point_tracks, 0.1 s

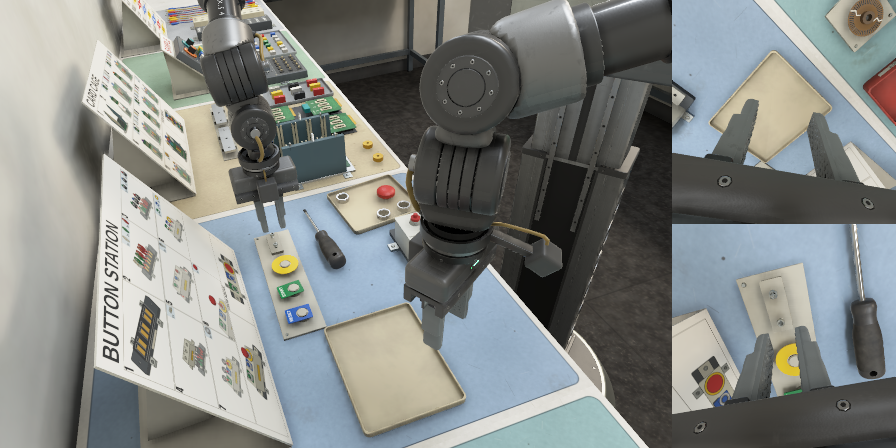R -118 -3 894, 8 78 62, 95 -25 19, 22. L 128 114 557, 8 78 62, -65 51 -56, 46. Base. Camera 617, -8 -78 -62
0: (260.5, 166.9, 0.820)
1: (261.0, 224.4, 0.890)
2: (282.7, 218.8, 0.898)
10: (453.2, 243.3, 0.482)
11: (429.8, 339.4, 0.538)
12: (459.6, 303.6, 0.575)
base: (0.000, 0.000, 0.000)

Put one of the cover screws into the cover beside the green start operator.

0: (261.5, 175.7, 0.831)
1: (261.5, 231.9, 0.902)
2: (283.0, 226.4, 0.910)
10: (454.1, 243.6, 0.481)
11: (430.5, 339.7, 0.538)
12: (460.3, 303.9, 0.575)
